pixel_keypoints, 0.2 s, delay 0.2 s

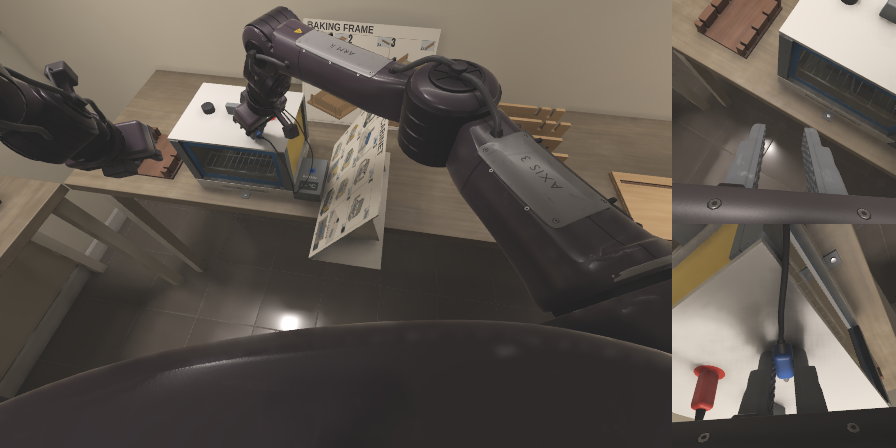R -198 -229 674, -37 17 91, -63 68 -38, 14. L -355 -124 508, -17 -7 98, 96 -25 15, 30. Base. Head -6 60. Camera 684, 0 -49 -87

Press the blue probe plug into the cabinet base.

R426321504428354508412370499 L266378501 B500500500
